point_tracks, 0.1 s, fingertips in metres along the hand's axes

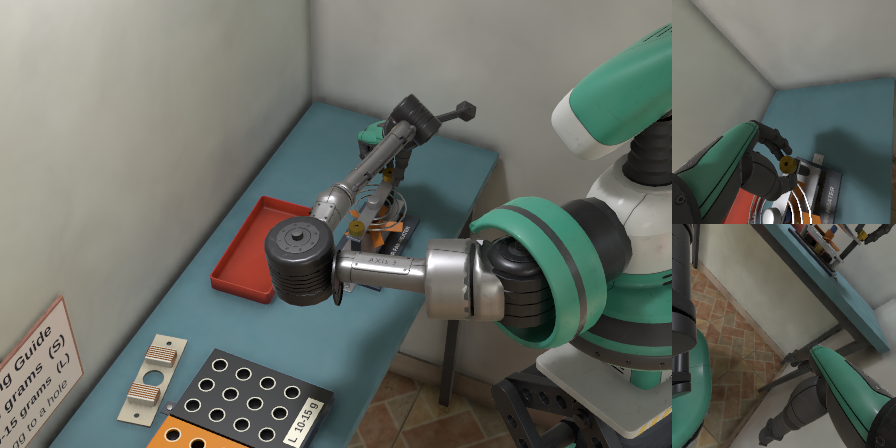R 465 98 1944, 0 71 70, -99 -12 12, 96, tips 15 -12 123, 21 106 124, 4 106 125, -12 107 122, -28 104 102. L 94 -90 1815, -1 72 69, 39 64 -66, 26, tips 15 -26 125, 24 -67 126, 6 -67 125, -10 -42 57, -22 -42 52. Base. Camera 2123, 0 -71 -70
0: (596.6, 230.4, 1.860)
1: (617.0, 279.9, 1.937)
2: (553.8, 272.0, 1.951)
3 thumb: (0.015, -0.012, 0.123)
4 index: (0.021, 0.106, 0.124)
5 middle: (0.004, 0.106, 0.125)
6 ring: (-0.012, 0.107, 0.122)
7 little: (-0.028, 0.104, 0.102)
10: (392.5, 116.2, 1.732)
11: (395.0, 179.1, 1.799)
12: (383.7, 162.9, 1.830)
13 thumb: (0.015, -0.026, 0.125)
14 index: (0.024, -0.067, 0.126)
15 middle: (0.006, -0.067, 0.125)
16 ring: (-0.010, -0.042, 0.057)
17 little: (-0.022, -0.042, 0.052)
base: (0.000, 0.000, 0.000)

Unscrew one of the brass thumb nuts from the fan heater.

0: (596.8, 230.5, 1.860)
1: (617.2, 280.0, 1.937)
2: (553.9, 272.1, 1.951)
6 ring: (-0.013, 0.107, 0.122)
10: (392.0, 116.2, 1.730)
11: (389.1, 179.5, 1.798)
12: (389.5, 161.7, 1.831)
13 thumb: (0.014, -0.026, 0.125)
16 ring: (-0.010, -0.041, 0.061)
17 little: (-0.022, -0.041, 0.053)
